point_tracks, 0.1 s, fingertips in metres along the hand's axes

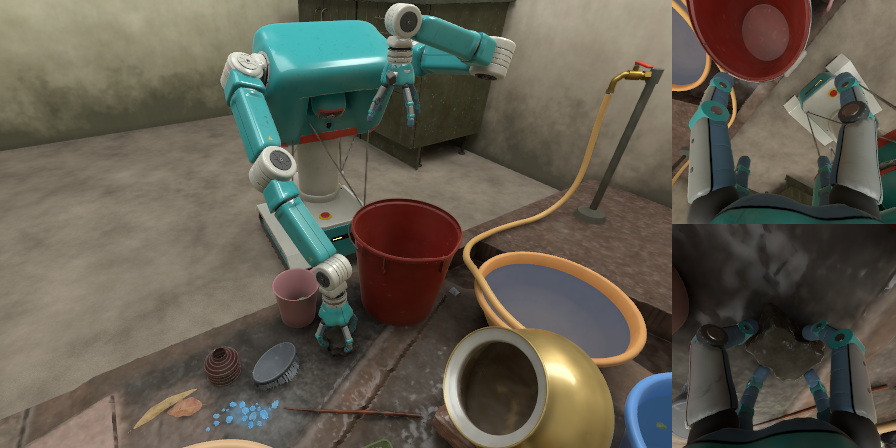R 4 299 948, 5 87 49, 52 39 -76, 75, tips 0 -44 122, 35 0 123, 0 44 123, -34 0 122. L 153 -287 940, 0 83 56, -90 24 -36, 126, tips 0 73 123, 73 0 123, 0 -73 123, -73 0 123. Camera 798, 0 -83 -55
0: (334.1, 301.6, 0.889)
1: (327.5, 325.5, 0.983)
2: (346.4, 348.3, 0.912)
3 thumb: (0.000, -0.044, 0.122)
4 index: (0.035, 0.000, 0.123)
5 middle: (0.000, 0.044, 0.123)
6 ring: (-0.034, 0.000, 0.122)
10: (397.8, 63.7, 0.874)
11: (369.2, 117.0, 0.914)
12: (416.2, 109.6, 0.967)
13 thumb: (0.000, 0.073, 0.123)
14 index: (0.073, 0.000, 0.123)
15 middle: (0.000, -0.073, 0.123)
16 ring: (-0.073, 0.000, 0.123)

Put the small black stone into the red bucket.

0: (333.8, 302.0, 0.891)
1: (328.6, 327.4, 0.980)
2: (344.5, 346.5, 0.920)
3 thumb: (0.000, -0.011, 0.113)
4 index: (-0.012, 0.000, 0.092)
5 middle: (0.001, -0.005, 0.100)
6 ring: (0.007, 0.000, 0.098)
10: (397.9, 63.8, 0.873)
11: (369.2, 117.0, 0.914)
12: (416.3, 109.7, 0.967)
